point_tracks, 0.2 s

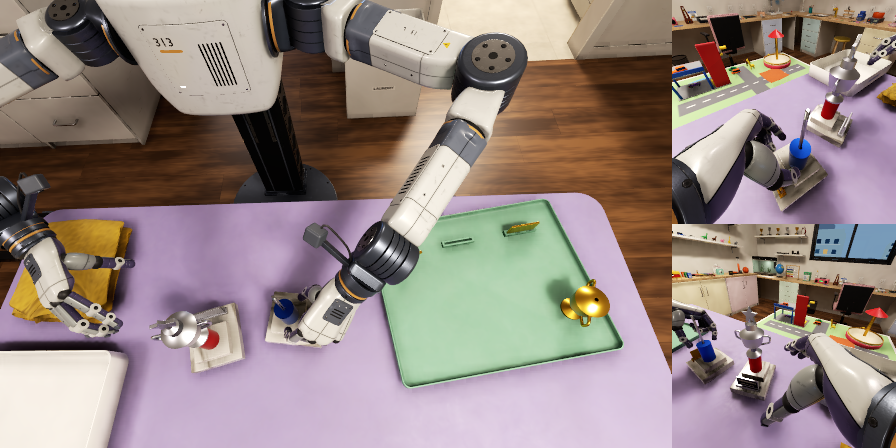R -368 117 568, 65 38 66, 18 76 -62, 96, tips 15 -12 123, 21 106 124, 4 106 125, -13 107 122, -28 104 102. L -71 161 595, -49 19 85, 33 -86 38, 31, tips 15 -15 124, 15 -78 125, 6 -43 74, -9 -40 66, -21 -39 59. Base. Camera 700, -6 -44 -89
0: (32.0, 271.5, 0.490)
1: (126.8, 263.0, 0.604)
2: (111.8, 323.7, 0.532)
3: (0.015, -0.012, 0.123)
4: (0.021, 0.106, 0.124)
5: (0.004, 0.106, 0.125)
6: (-0.013, 0.107, 0.122)
7: (-0.028, 0.104, 0.102)
10: (326.8, 316.4, 0.493)
11: (300.6, 299.6, 0.605)
12: (289.8, 327.0, 0.585)
13: (0.015, -0.015, 0.124)
14: (0.015, -0.078, 0.125)
15: (0.006, -0.043, 0.074)
16: (-0.009, -0.040, 0.066)
17: (-0.021, -0.039, 0.059)
base: (0.000, 0.000, 0.000)

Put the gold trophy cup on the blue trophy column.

0: (32.2, 271.3, 0.490)
1: (127.0, 262.9, 0.604)
2: (112.0, 323.5, 0.532)
10: (363.0, 312.5, 0.481)
11: (329.7, 296.7, 0.594)
12: (320.4, 330.7, 0.570)
13: (0.015, -0.004, 0.124)
14: (0.015, -0.089, 0.125)
